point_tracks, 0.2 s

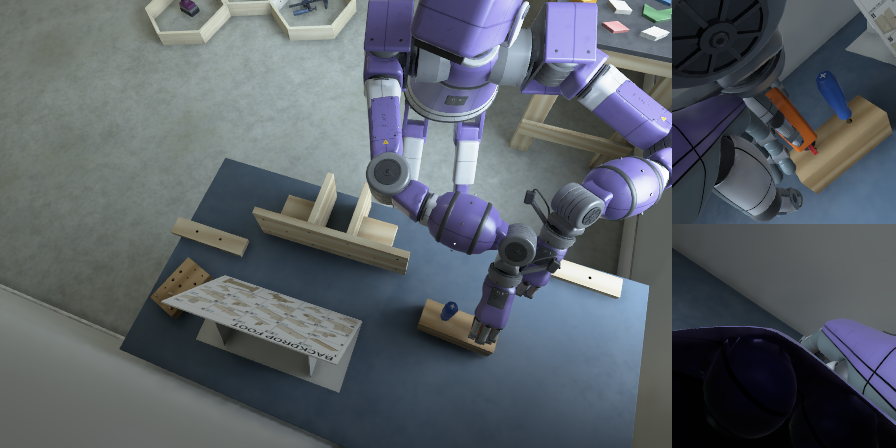R 346 219 983, 8 44 89, -38 84 -38, 70, tips 15 5 124, 21 90 125, 4 89 125, -12 90 122. L 410 120 982, 8 41 91, 52 -79 31, 14, tips 15 -32 125, 21 -61 125, 4 -61 126, -13 -62 121. Base. Camera 1194, -8 -41 -91
0: (502.0, 305.2, 0.876)
1: (493.0, 301.6, 1.000)
2: (483.2, 338.5, 0.966)
3: (0.015, 0.005, 0.124)
4: (0.021, 0.090, 0.125)
5: (0.004, 0.089, 0.125)
6: (-0.012, 0.090, 0.122)
10: (534.6, 258.6, 0.873)
11: (519.4, 270.0, 0.988)
12: (513.5, 282.6, 0.977)
13: (0.015, -0.032, 0.125)
14: (0.021, -0.061, 0.125)
15: (0.004, -0.061, 0.126)
16: (-0.013, -0.062, 0.121)
base: (0.000, 0.000, 0.000)

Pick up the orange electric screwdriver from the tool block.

0: (501.6, 305.1, 0.880)
1: (492.2, 301.9, 1.004)
2: (482.5, 338.7, 0.969)
5: (0.004, 0.090, 0.125)
10: (535.1, 258.4, 0.871)
11: (519.8, 269.9, 0.985)
12: (513.9, 282.6, 0.974)
15: (0.004, -0.062, 0.126)
